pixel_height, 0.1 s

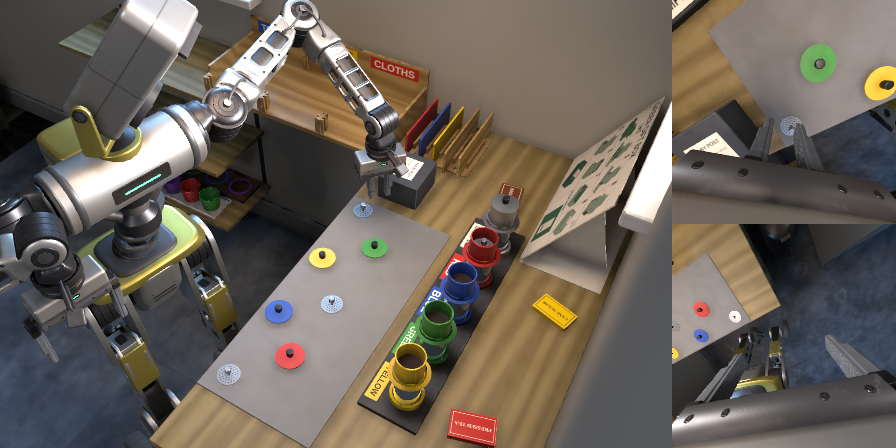R -402 860 594, 0 100 0, -72 0 -69, 110. L 85 1102 1152, 0 100 0, -96 0 -27, 28. Base. Camera 1209, -1 73 69, 100 2 0

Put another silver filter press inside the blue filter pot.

R086330348 L366190085500500500500 B500500500
